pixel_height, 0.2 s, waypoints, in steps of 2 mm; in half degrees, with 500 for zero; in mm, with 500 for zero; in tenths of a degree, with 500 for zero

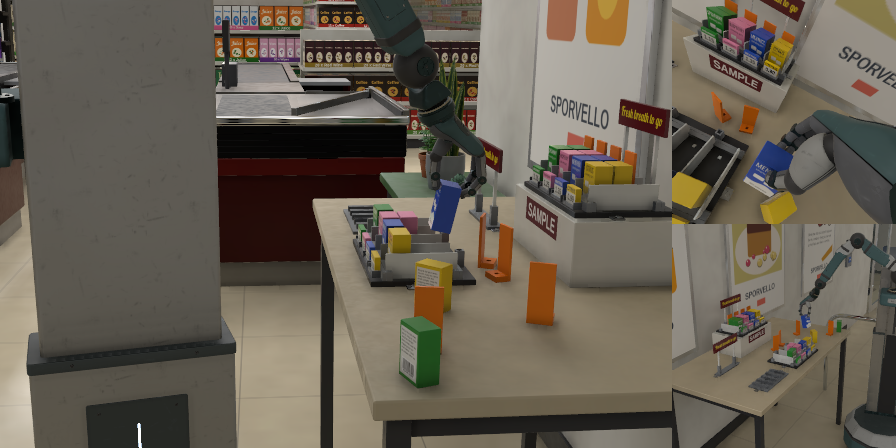R 208 299 1503, -18 95 25, 98 20 -3, 32, tips 15 23 124, 21 69 126, 5 70 126. Base. Camera 1348, 0 24 97, 100 -1 0

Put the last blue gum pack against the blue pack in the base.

R450184525500500500485t501508499i500494499m500497499 B542501515
